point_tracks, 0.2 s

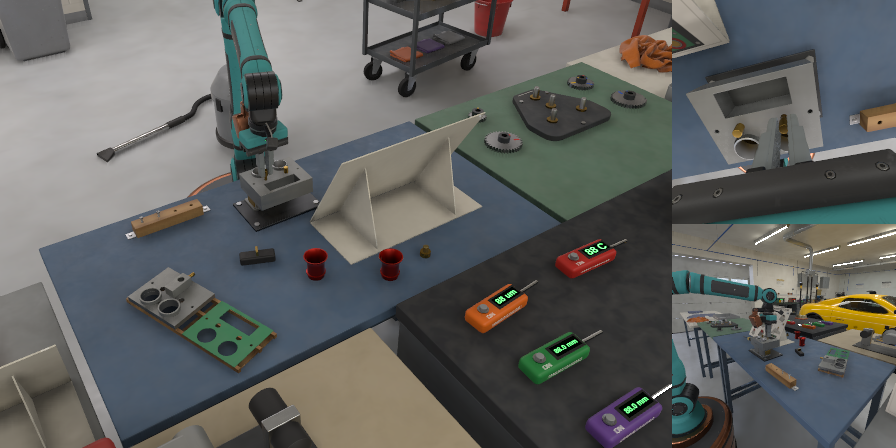R -178 -136 1618, -3 76 65, -84 33 -43, 10. Base. Camera 1030, 0 -78 -62
0: (262.3, 128.6, 1.540)
1: (269.7, 167.5, 1.624)
2: (259.1, 171.0, 1.611)
base: (0.000, 0.000, 0.000)

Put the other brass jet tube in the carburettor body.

0: (262.8, 131.5, 1.545)
1: (268.5, 170.8, 1.627)
2: (261.4, 173.1, 1.618)
